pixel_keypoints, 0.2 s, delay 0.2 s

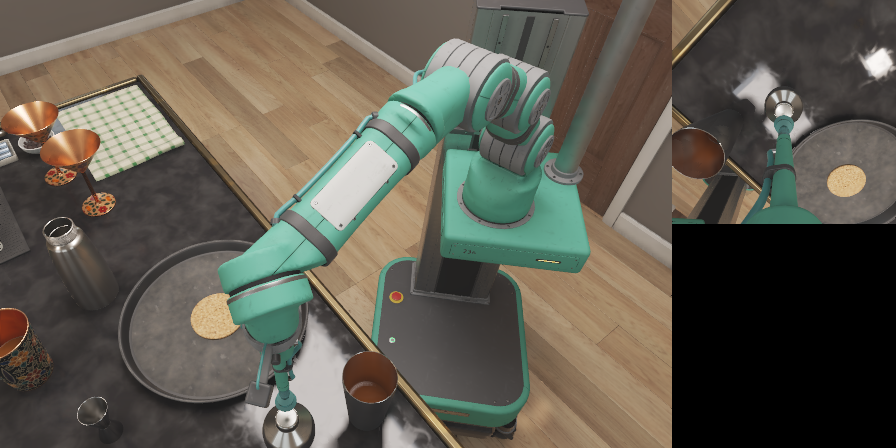R -76 267 782, 0 66 75, -100 7 -6, 40. Camera 857, 0 -66 -75

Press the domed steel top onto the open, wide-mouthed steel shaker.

R444735524457783520443786523
